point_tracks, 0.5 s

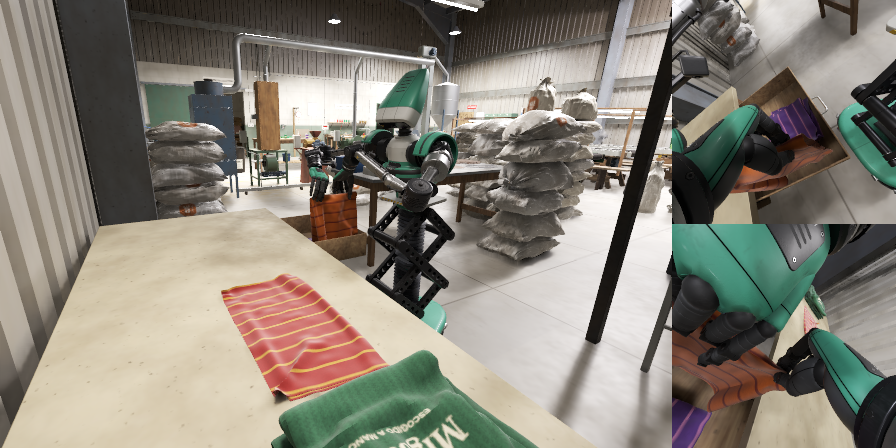R -70 -108 1399, -15 99 3, 48 10 -87, 0, tips 15 35 124, 21 48 125, 5 49 126, -13 47 122, -28 49 109. L 52 -125 1475, 9 97 21, 49 14 -86, 0, tips 15 -32 124, 21 -46 124, 5 -47 125, -12 -47 122, -28 -86 110. Base. Camera 1268, 1 -96 -29
0: (322.8, 169.6, 1.396)
1: (317.5, 197.5, 1.408)
2: (319.5, 197.7, 1.390)
3: (0.015, 0.035, 0.124)
4: (0.021, 0.048, 0.125)
5: (0.005, 0.049, 0.126)
6: (-0.013, 0.047, 0.122)
7: (-0.028, 0.049, 0.109)
10: (344.3, 168.2, 1.450)
11: (347.7, 195.3, 1.467)
12: (345.4, 195.0, 1.484)
13: (0.015, -0.032, 0.124)
14: (0.021, -0.046, 0.124)
15: (0.005, -0.047, 0.125)
16: (-0.012, -0.047, 0.122)
17: (-0.028, -0.086, 0.110)
base: (0.000, 0.000, 0.000)

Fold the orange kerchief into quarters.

0: (323.6, 152.3, 1.370)
1: (317.7, 180.8, 1.386)
2: (319.7, 181.0, 1.369)
3: (0.020, 0.074, 0.103)
4: (0.018, 0.027, 0.114)
5: (0.005, 0.036, 0.119)
10: (345.4, 151.5, 1.423)
11: (348.4, 179.4, 1.445)
12: (346.0, 179.1, 1.462)
13: (0.020, -0.070, 0.105)
14: (0.018, -0.026, 0.113)
15: (0.005, -0.037, 0.119)
16: (-0.012, -0.048, 0.122)
